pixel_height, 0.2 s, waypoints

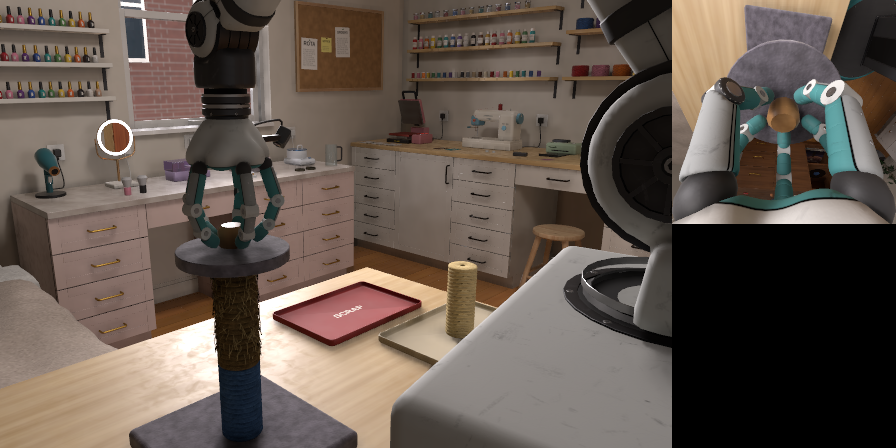R -138 191 715, -1 100 0, -6 0 -100, 47, tips 0 -32 146, 30 -9 146, 18 25 146, -18 25 146, -30 -10 146. Camera 519, 0 25 97, 100 1 0

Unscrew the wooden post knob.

R232231327500553500499t500501501i499500501m500500500r500500501l500500501
